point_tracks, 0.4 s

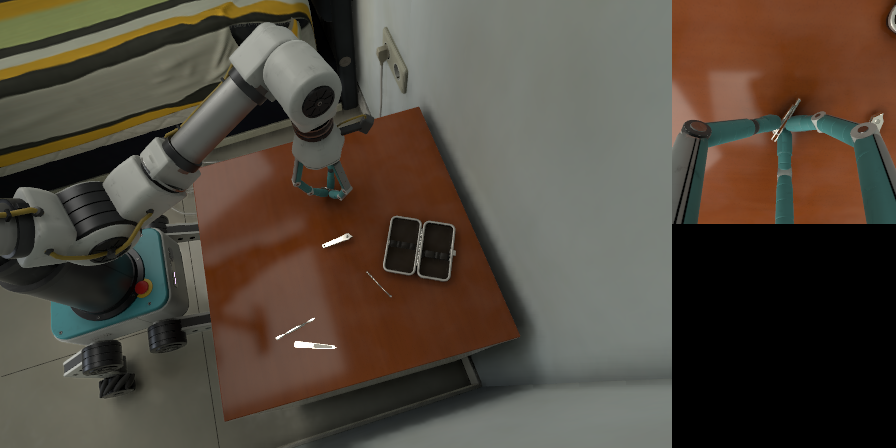R -13 -65 773, 10 39 92, -21 91 -36, 4, tips 0 -10 199, 6 4 198, -6 5 199. Base. Camera 702, -10 -39 -92
0: (320.2, 156.0, 0.663)
1: (329.6, 183.9, 0.777)
2: (326.8, 194.9, 0.769)
3: (0.000, -0.010, 0.199)
4: (0.006, 0.004, 0.198)
5: (-0.006, 0.005, 0.199)
base: (0.000, 0.000, 0.000)

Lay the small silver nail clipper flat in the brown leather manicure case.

0: (337.9, 155.6, 0.631)
1: (343.2, 185.7, 0.745)
2: (343.9, 195.2, 0.737)
3: (0.000, -0.002, 0.197)
4: (0.003, -0.002, 0.196)
5: (-0.005, -0.001, 0.197)
